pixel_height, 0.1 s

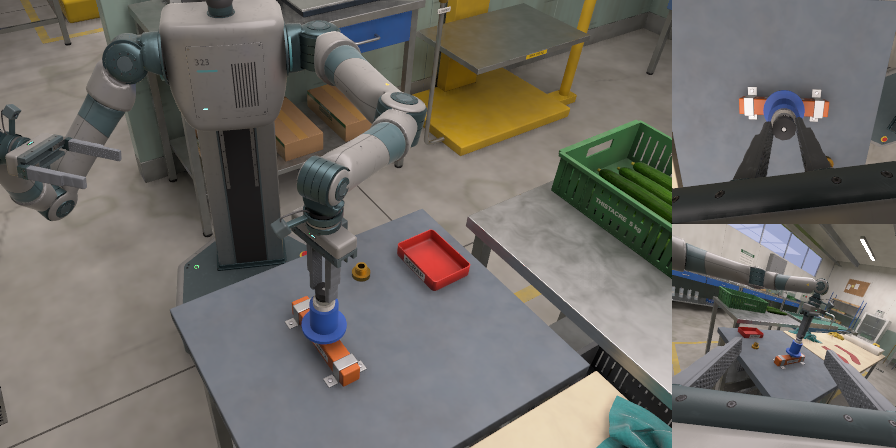R -490 762 1033, 97 7 -22, -20 -20 -96, 128. L -17 872 799, 0 100 0, -66 0 75, 35. Base. Camera 1049, 1 66 75, 100 -1 0

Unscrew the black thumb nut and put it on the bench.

R098167287500500500500 L323287176500431500489 B500500500
